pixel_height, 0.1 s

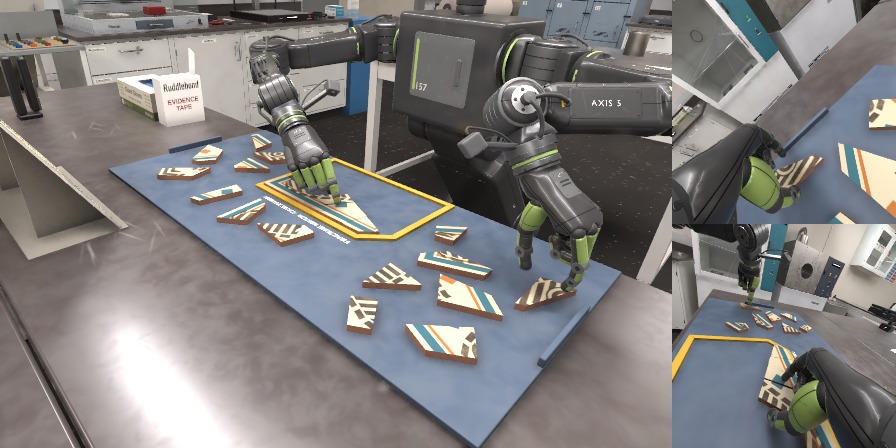R 4 367 763, 40 91 -12, 18 -21 -96, 27, tips 15 17 124, 15 76 126, 6 44 72, -10 40 64, -22 40 56. L 291 346 493, 2 100 -3, -57 3 82, 28, tips 15 -17 124, 15 -77 125, 6 -44 74, -10 -40 66, -22 -40 59. Base. Camera 399, 1 49 87, 100 -2 0

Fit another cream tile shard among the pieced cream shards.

R332193031t500500500i500500500m500500502r500500502l500500502 L546271053500500500501t500500500i500500500m500500500r500500500l500500500 B500500500
